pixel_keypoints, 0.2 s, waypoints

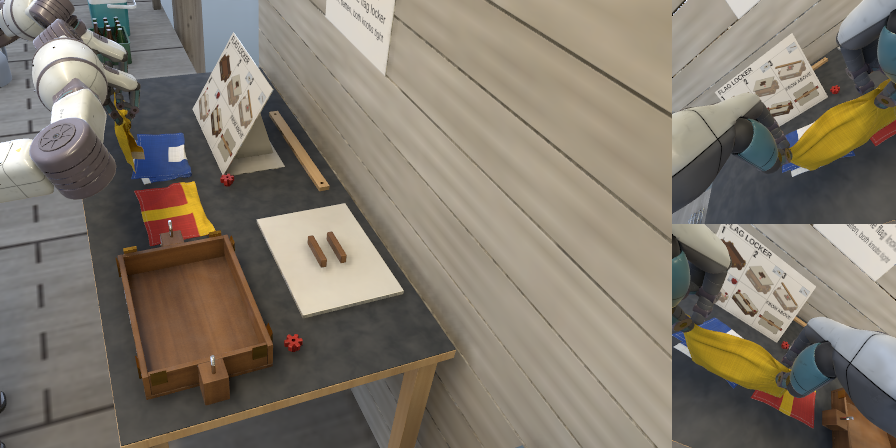R -553 -274 1623, -7 78 62, 92 -19 35, 0, tips 23 49 152, 25 69 154, 9 56 78. L -621 -380 1749, -6 78 62, -92 20 -34, 0, tips 22 -48 152, 25 -68 154, 9 -56 79. Base. Camera 1050, 7 -78 -62

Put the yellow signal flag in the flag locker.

R282292465283358466292357466t501514495i502484494m500500500 L271247467274309469282308469t501483494i503518493m500501500 B500500500
